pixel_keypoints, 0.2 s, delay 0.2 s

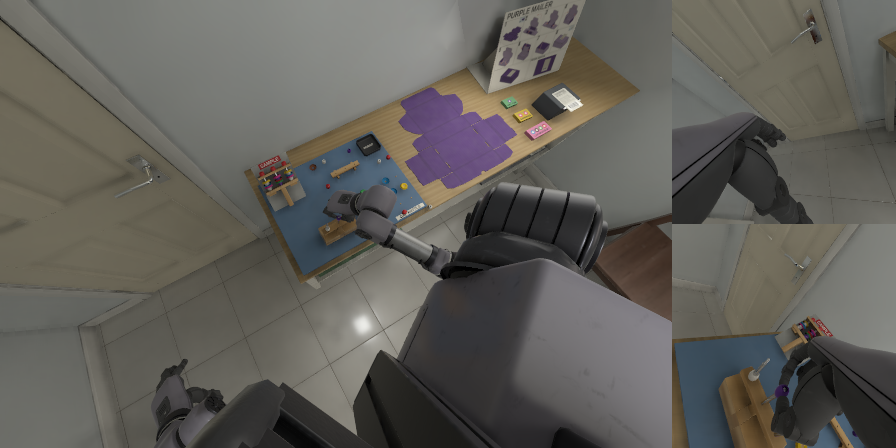R 8 -23 801, 0 32 95, -90 -42 14, 5, tips 16 31 108, 22 57 110, 5 44 66, -12 41 59, -27 39 54. L -347 392 602, 0 32 95, 86 49 -16, 96, tips 15 12 123, 26 -105 124, 5 -106 125, -16 -106 122, -40 -102 103. Base. Camera 1710, 0 -32 -95

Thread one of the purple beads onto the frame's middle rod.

R502472532504493529499491527t499503499i500497499m500500500r500500500l500500500 L330757500 B500500500
